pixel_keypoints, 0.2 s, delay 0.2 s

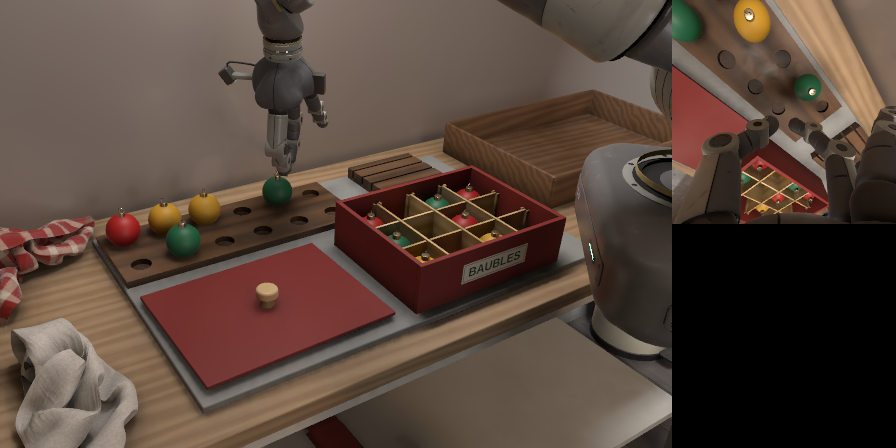R -81 -111 1180, -1 82 57, 22 -55 80, 12, tips 0 -19 176, 30 122 159, 0 16 178, -30 122 159. Base. Camera 628, 3 -87 -49

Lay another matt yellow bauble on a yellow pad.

R388300492390410490397394494t500500500i500503497m500499500r500503497 B500500500
